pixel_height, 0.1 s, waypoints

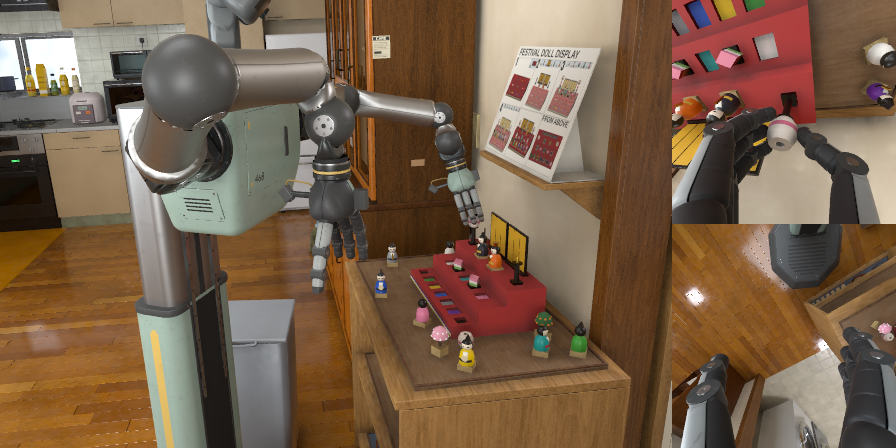R -15 358 901, 0 100 0, 36 0 93, 126, tips 0 -75 145, 23 74 147, 0 74 147, -23 74 147. L 380 522 1657, 29 94 -18, 16 14 98, 30, tips 0 23 144, 23 -18 146, 0 -25 147, -23 -20 146. Base. Camera 727, -1 30 95, 100 4 0

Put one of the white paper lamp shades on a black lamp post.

R335264369500500500500 L471216205501501501502t500501500i500500500m500499500r500499500 B500500500
